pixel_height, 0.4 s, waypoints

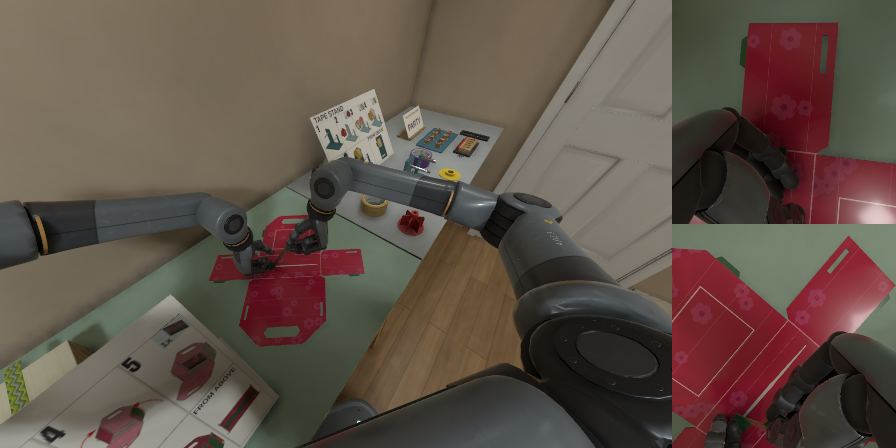R -113 464 375, -83 55 -10, 56 83 0, 0, tips 17 39 123, 24 52 124, 6 53 124, -14 43 56. L -201 536 385, 49 71 50, 49 -70 51, 11, tips 17 -32 123, 25 -61 124, 6 -59 123, -13 -40 67. Base. Head -16 46. Camera 564, 0 72 69, 100 0 0

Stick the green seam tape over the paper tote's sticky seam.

R292242100500500500500t501507497i500497499m500497498r500500500 L267257023500500500502t500500500i500500500m500496502r500500500 B500500500
